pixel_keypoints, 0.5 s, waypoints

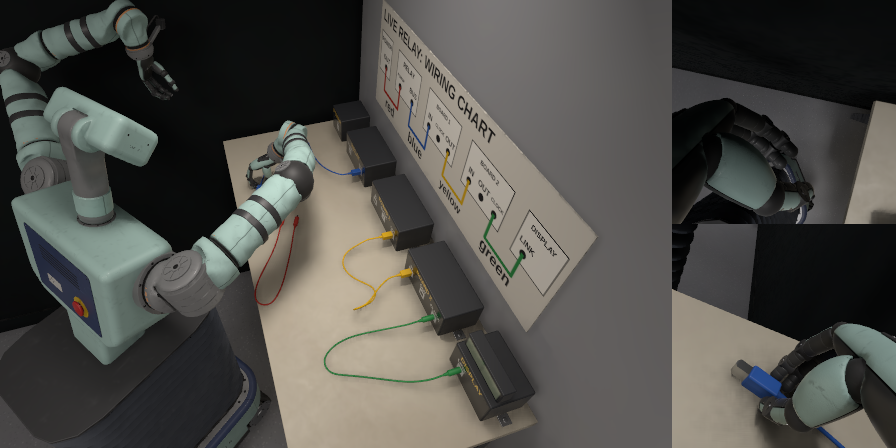R -229 -117 1296, -6 75 66, -98 -15 8, 16, tips 13 29 104, 18 57 105, 4 58 105. L -455 -367 1172, 64 59 49, 73 -27 -63, 24, tips 13 -21 105, 18 -58 105, 3 -58 106. Base. Camera 926, -1 -65 -76

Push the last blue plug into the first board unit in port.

R422391500428442500422441499t505532487i500500500m500500500 L297250500t500500500m500499500 B500500500
